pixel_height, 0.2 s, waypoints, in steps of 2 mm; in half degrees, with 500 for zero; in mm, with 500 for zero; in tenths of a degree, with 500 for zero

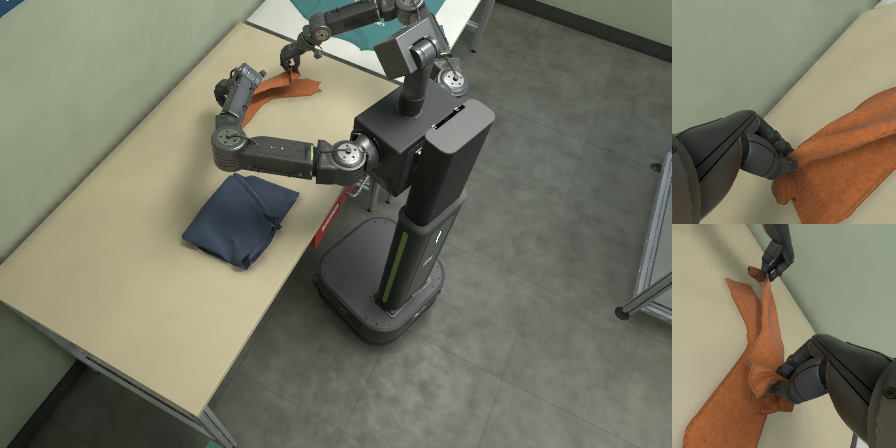R -101 1265 1382, -3 100 0, -100 -3 -7, 0, tips 13 29 105, 18 41 105, 2 41 106, -10 39 103, -23 40 92. L -294 1263 1230, -5 100 3, 82 6 -56, 1, tips 13 -28 105, 18 -42 105, 5 -42 106, -11 -38 103, -23 -40 92. Base. Camera 2158, 4 86 52, 100 -5 0

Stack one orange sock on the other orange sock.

R292073444500499500500t505536481i497481490m503489494r500500500l500500500 L231103445499498499499t505463480i498520490m499510494r500500500l500500500 B501500500
